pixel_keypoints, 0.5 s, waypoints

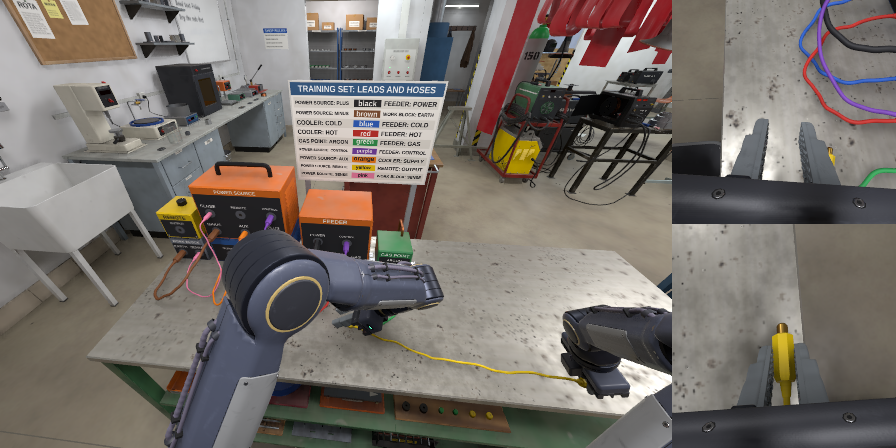R 557 349 542, 45 75 49, -10 59 -80, 17. L 10 224 597, -68 47 56, 25 -57 78, 26. Base. Camera 690, 0 -81 -59

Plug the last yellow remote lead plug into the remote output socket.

R753694499746727487752742512 L540615500504624500500649500 B500482500
